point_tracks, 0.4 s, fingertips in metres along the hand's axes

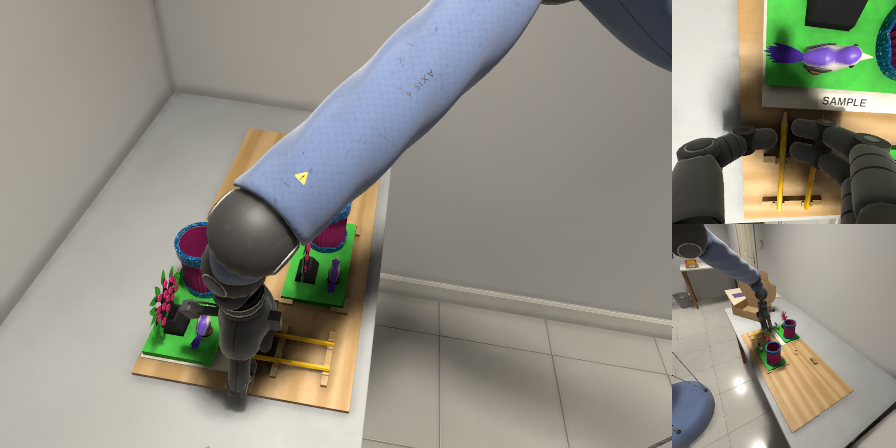R -131 210 740, -6 62 78, 14 -77 62, 15, tips 0 -19 159, 15 18 160, -15 18 160. Base. Camera 1469, 7 -68 -72
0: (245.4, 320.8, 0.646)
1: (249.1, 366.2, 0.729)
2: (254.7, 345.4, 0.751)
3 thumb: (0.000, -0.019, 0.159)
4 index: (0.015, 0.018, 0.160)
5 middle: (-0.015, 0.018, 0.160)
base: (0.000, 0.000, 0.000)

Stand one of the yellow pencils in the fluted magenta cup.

0: (245.3, 320.8, 0.646)
1: (250.1, 362.1, 0.733)
2: (253.6, 349.3, 0.746)
3 thumb: (0.000, -0.013, 0.159)
4 index: (0.015, 0.010, 0.160)
5 middle: (-0.015, 0.010, 0.160)
